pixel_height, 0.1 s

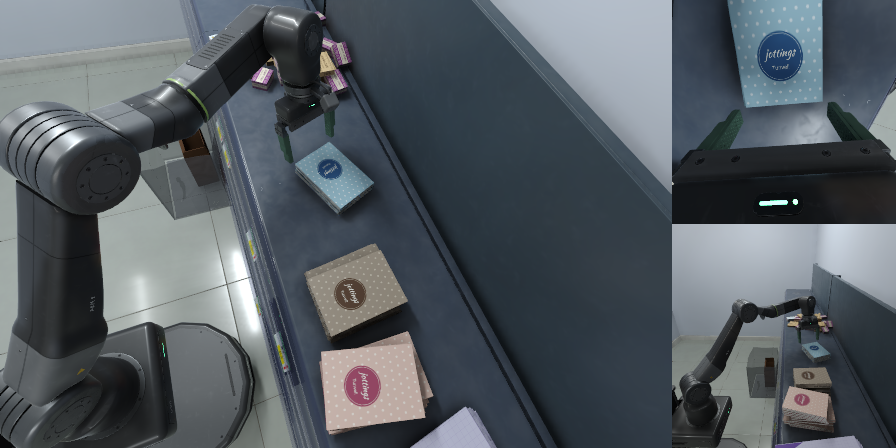R -1 546 474, 14 98 -15, -73 0 -68, 110. Camera 603, 9 89 45, 99 -11 0

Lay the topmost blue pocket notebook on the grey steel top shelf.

R312140072487500488500
